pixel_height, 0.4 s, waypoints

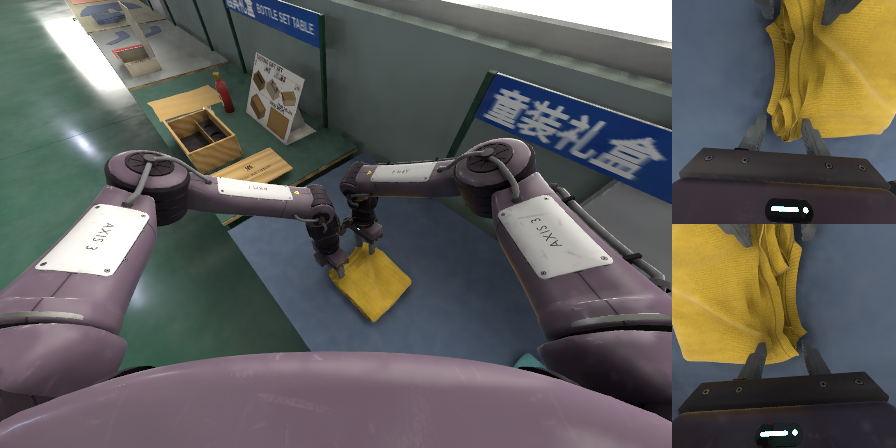R 99 664 379, 13 98 -15, -64 19 75, 50. L -3 665 296, 16 98 -12, 64 -19 -75, 50. Base. Head 0 54. Camera 694, 0 82 58, 100 0 0

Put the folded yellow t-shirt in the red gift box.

R364245028 L334268028500500501500 B500500500
